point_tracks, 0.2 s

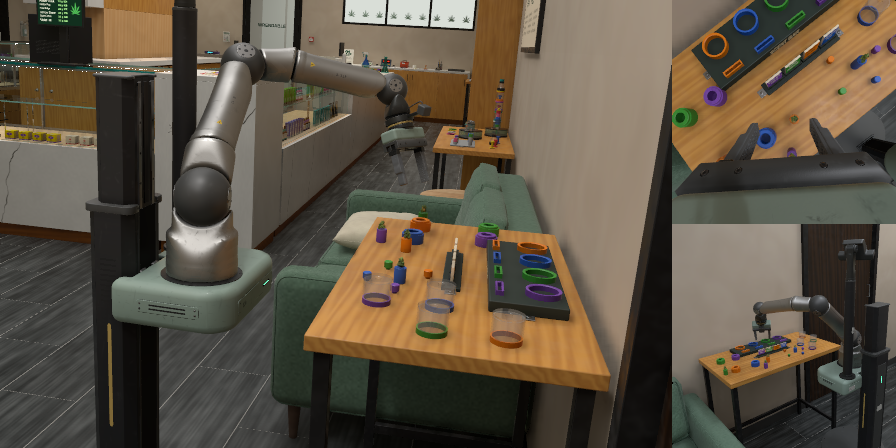R 187 -109 1728, 23 97 -5, -71 13 -69, 72. Base. Camera 488, 6 -97 -25
0: (400.8, 129.6, 1.734)
1: (424.6, 176.1, 1.759)
2: (400.4, 179.4, 1.696)
base: (0.000, 0.000, 0.000)

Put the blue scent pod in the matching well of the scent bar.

0: (401.7, 133.9, 1.772)
1: (425.5, 178.8, 1.800)
2: (403.3, 182.7, 1.734)
